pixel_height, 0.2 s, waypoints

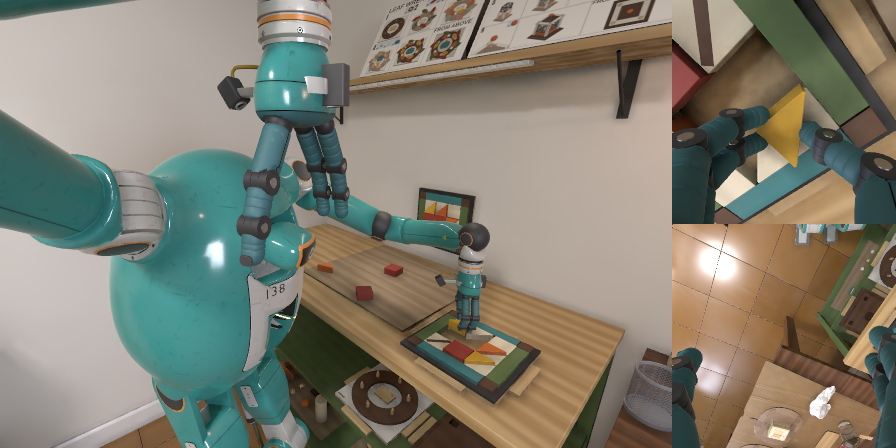R -33 83 292, 0 100 0, 39 0 92, 126, tips 0 -75 146, 12 74 147, -12 74 147. L 336 489 736, -1 100 -3, 9 3 100, 22, tips 0 20 145, 12 -19 147, -12 -20 147. Base. Camera 534, 0 28 96, 100 0 0

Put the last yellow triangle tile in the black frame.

R301220450500500499500 L462321043500500500486t500493498i500506498m500507498 B500500500
